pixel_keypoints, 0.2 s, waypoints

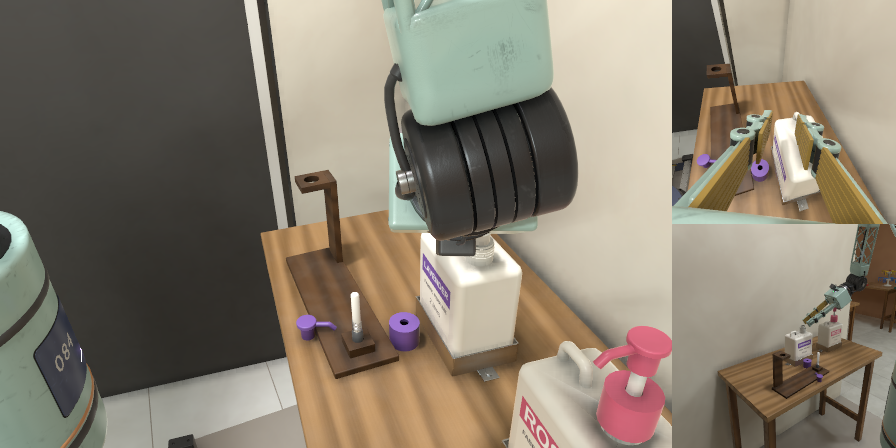R 129 -23 660, 11 5 99, 99 1 -11, 37. Camera 578, -7 -86 -51

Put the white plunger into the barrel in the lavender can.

R593440520558482510603480516
